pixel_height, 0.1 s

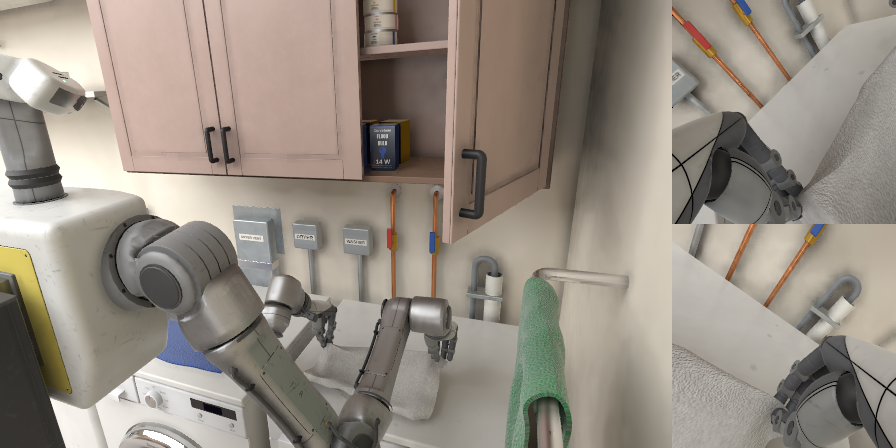R 219 670 893, 4 100 7, 46 -9 88, 0, tips 19 51 129, 24 67 134, 6 67 135, -11 64 131. L -62 670 995, 5 100 6, -64 8 -77, 1, tips 16 -37 135, 25 -53 135, 8 -55 136, -12 -52 132. Camera 754, -2 32 95, 100 5 0

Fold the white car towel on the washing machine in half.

R441349110504502498499t501514493i499486495m500490496r500499500 L328332110502501498499t504465485i495518491m498511494r500500499
